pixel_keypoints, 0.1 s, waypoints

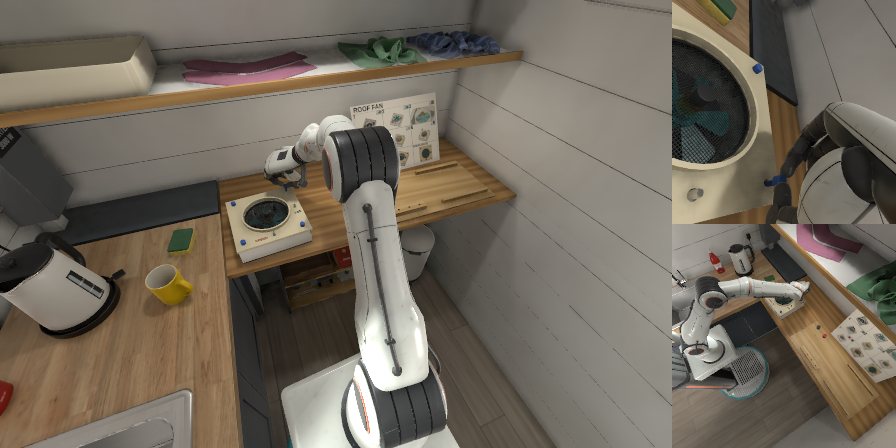R -190 -147 1006, 1 38 92, -97 -21 9, 0, tips 25 51 154, 26 81 156, 9 64 89, -14 60 80, -31 59 73. Camera 725, 0 -68 -73

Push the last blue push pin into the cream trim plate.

R443416504451443504448442503t501510496i502490495m500500500r500500500l501500500
